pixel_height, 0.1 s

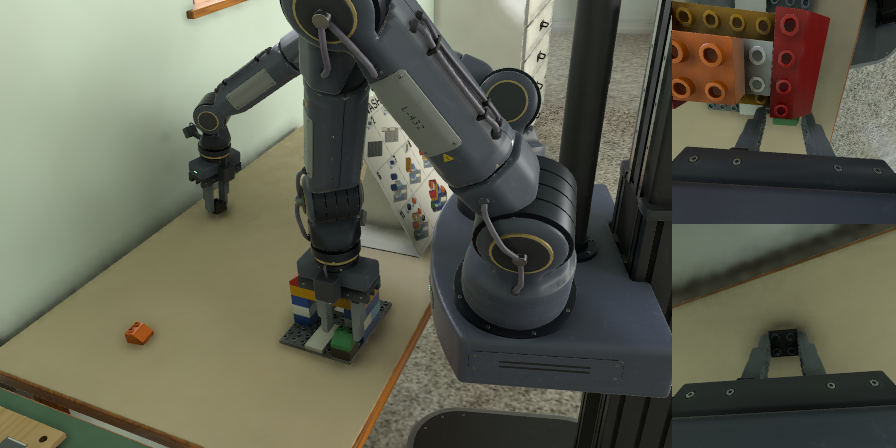R -315 614 1218, -16 98 12, 62 0 78, 30. L -32 585 718, 0 100 0, 89 0 -46, 41. Base. Camera 639, -4 49 87, 100 7 0

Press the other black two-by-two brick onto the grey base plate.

R223202038500481500470 L326305092500487500500 B500500500
